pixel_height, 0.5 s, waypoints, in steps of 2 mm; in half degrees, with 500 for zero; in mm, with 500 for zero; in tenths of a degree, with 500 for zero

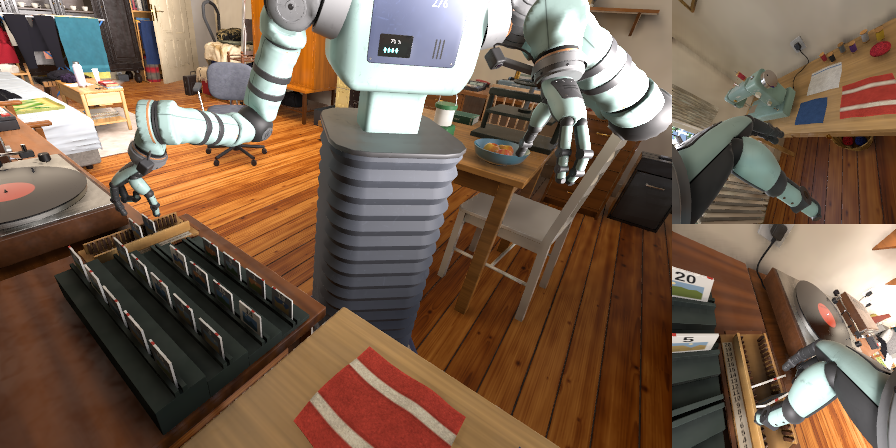R -378 367 597, 11 99 0, -99 11 9, 39, tips 13 4 105, 13 75 105, 5 37 61. L 313 156 462, 0 100 0, -13 0 99, 81, tips 13 10 103, 18 -89 104, 3 -90 105. Base. Camera 1217, 4 52 85, 100 -7 0

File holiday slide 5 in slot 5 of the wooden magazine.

R131213432503409489501t500500500i500500500m500500500 L540162530500500500500 B500500501
